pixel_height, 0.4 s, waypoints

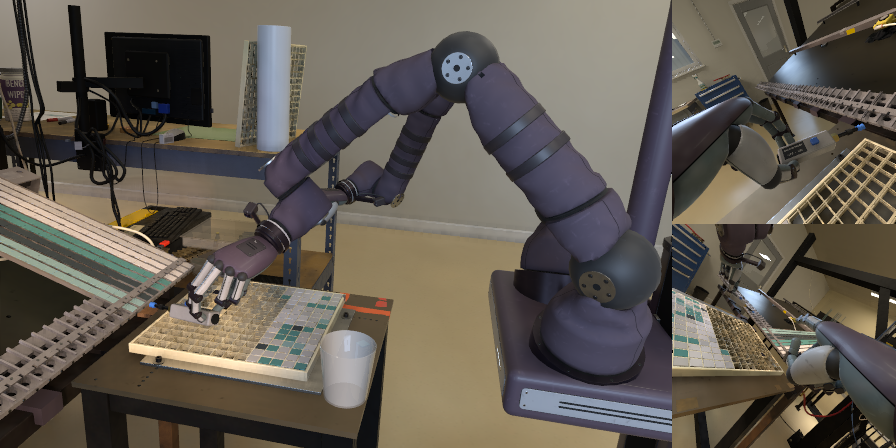R -55 417 1244, -44 83 -34, -66 -56 -51, 0, tips 26 84 94, 27 159 110, 5 31 67, -8 30 61, -22 30 56. L -195 412 818, -40 91 -12, 48 32 81, 23, tips 15 -22 139, 24 -60 140, 7 -60 140, -9 -36 58, -23 -35 52. Camera 526, 1 29 96, 100 -5 0

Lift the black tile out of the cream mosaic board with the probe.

R304236109t500500499r500500500l500500500 L200264168461545513486t502483496i498509497m500508497r500500500l500500500
